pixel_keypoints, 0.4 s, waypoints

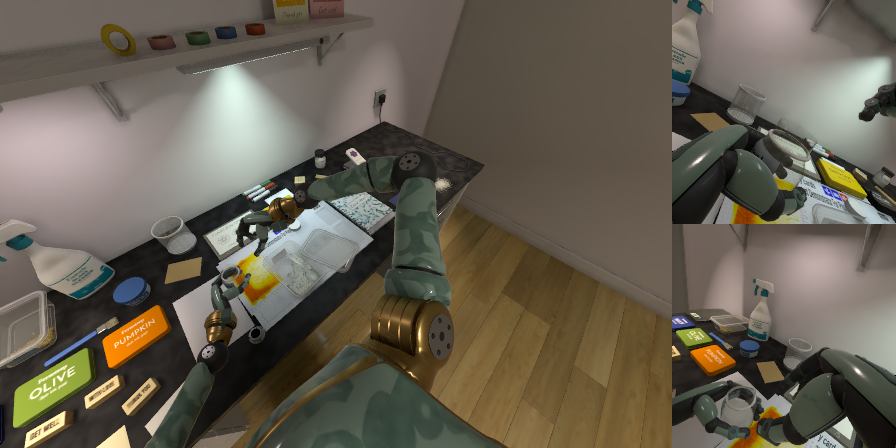R -208 56 538, -34 87 35, -87 -43 23, 21, tips 13 15 105, 13 62 105, 5 36 62. L -250 133 598, 46 -51 73, 88 36 -30, 22, tips 13 -22 103, 17 -60 104, 4 -55 105. Camera 1387, 0 -64 -76

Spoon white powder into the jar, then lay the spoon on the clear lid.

R423467511427535538415530524t500509500i500493500m500500500 L366625500410576504402570497t501487497i500506499m500509496
